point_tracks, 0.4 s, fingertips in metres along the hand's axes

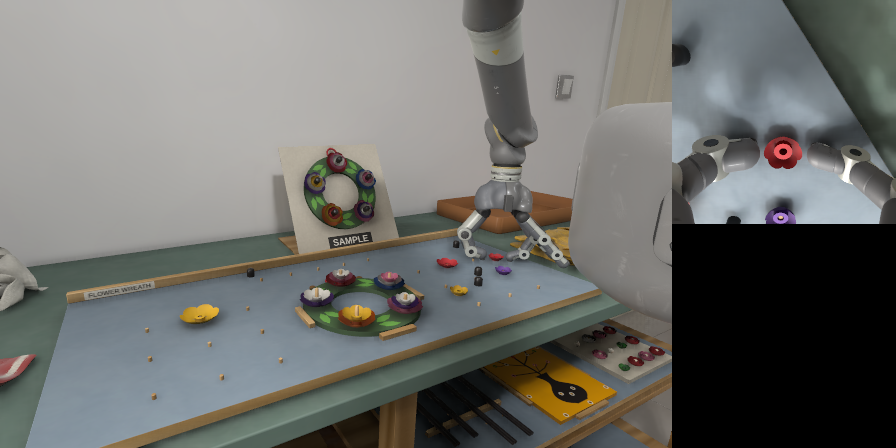R 353 76 878, 0 97 26, 98 6 -20, 38, tips 0 -32 158, 30 123 159, 0 30 160, -30 125 157. Base. Camera 327, 0 -96 -27
0: (501.2, 204.2, 0.846)
1: (481.1, 256.4, 0.884)
2: (509.1, 258.4, 0.872)
3 thumb: (0.000, -0.032, 0.158)
4 index: (0.030, 0.123, 0.159)
5 middle: (0.000, 0.030, 0.160)
6 ring: (-0.030, 0.125, 0.157)
base: (0.000, 0.000, 0.000)

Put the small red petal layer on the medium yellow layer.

0: (501.0, 204.2, 0.846)
1: (483.5, 256.6, 0.882)
2: (506.2, 258.2, 0.873)
3 thumb: (0.000, -0.026, 0.158)
4 index: (0.030, 0.125, 0.156)
5 middle: (0.000, 0.025, 0.160)
